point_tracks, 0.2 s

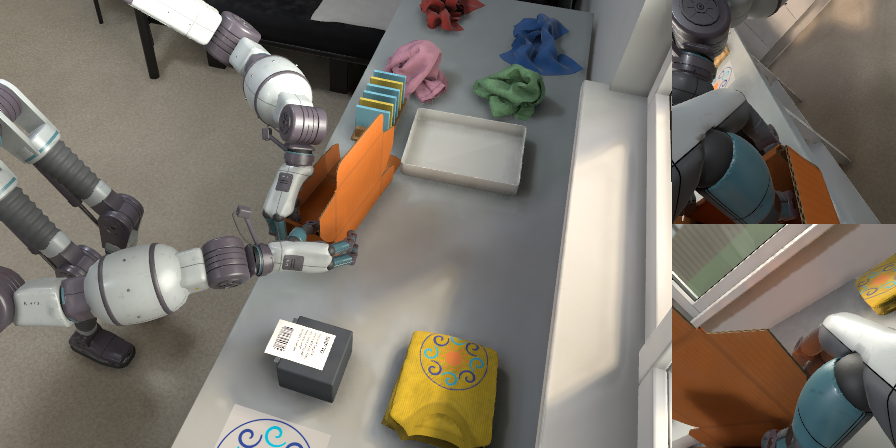R -5 19 1319, 45 -36 82, 87 37 -31, 53, tips 21 22 153, 30 95 154, 6 95 154. L -103 23 1406, 15 72 68, 41 -67 62, 15, tips 21 -37 152, 30 -69 154, 6 -75 153. Base. Camera 1830, 0 -66 -75
0: (305.0, 254.8, 1.220)
1: (317.6, 225.5, 1.330)
2: (347.6, 238.4, 1.307)
3: (0.021, 0.022, 0.153)
4: (0.030, 0.095, 0.154)
5: (0.006, 0.095, 0.154)
10: (277.9, 193.1, 1.325)
11: (292.9, 227.9, 1.417)
12: (285.8, 238.5, 1.396)
13: (0.021, -0.037, 0.152)
14: (0.030, -0.069, 0.154)
15: (0.006, -0.075, 0.153)
base: (0.000, 0.000, 0.000)

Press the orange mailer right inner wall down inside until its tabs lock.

0: (304.9, 254.7, 1.221)
1: (317.5, 225.4, 1.330)
2: (347.6, 238.4, 1.308)
10: (276.6, 194.7, 1.320)
11: (291.3, 229.8, 1.411)
12: (287.3, 236.1, 1.399)
13: (0.024, -0.062, 0.144)
14: (0.029, -0.051, 0.147)
15: (0.006, -0.069, 0.151)
